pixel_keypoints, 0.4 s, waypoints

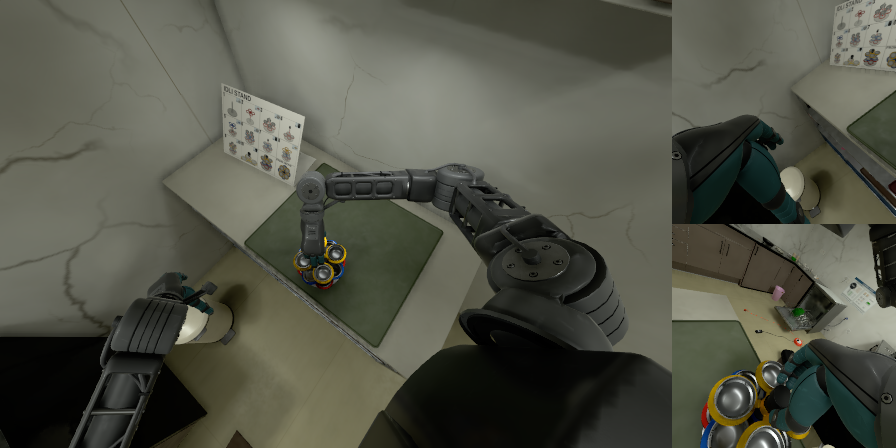R -52 89 693, -1 46 89, -4 89 -46, 36, tips 15 21 124, 24 73 126, 7 72 125, -10 40 66. L -346 172 548, 0 45 89, 76 57 -29, 96, tips 15 12 123, 21 -106 124, 4 -106 125, -13 -107 122. Base. Camera 1673, 0 -45 -89

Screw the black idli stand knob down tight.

R480518500480532495485549507t500507500i499490500m500492500r500500499 L325587499373627499345580499 B499500500
